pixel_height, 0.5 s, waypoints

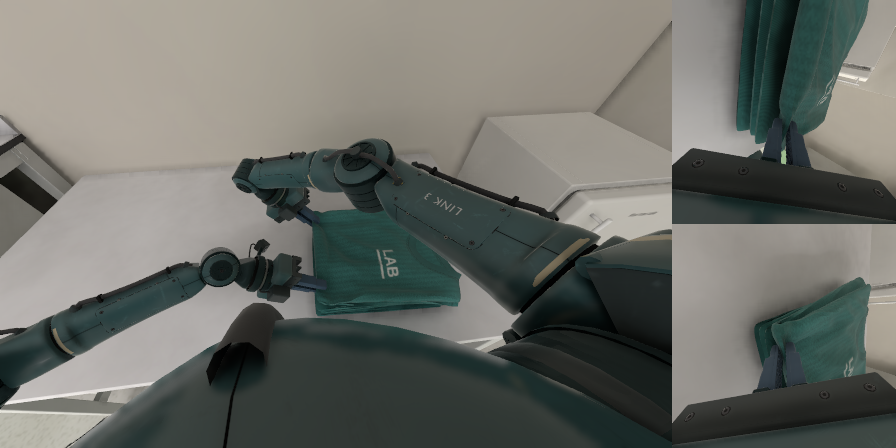R -64 473 428, 61 79 7, 78 -62 9, 8. L -38 474 230, 81 58 10, 57 -82 7, 8. Base. Head -17 49. Camera 559, 0 75 66, 100 0 0

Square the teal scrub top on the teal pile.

R311218092500500500524 L317284090500500499524 B500500500 E500500
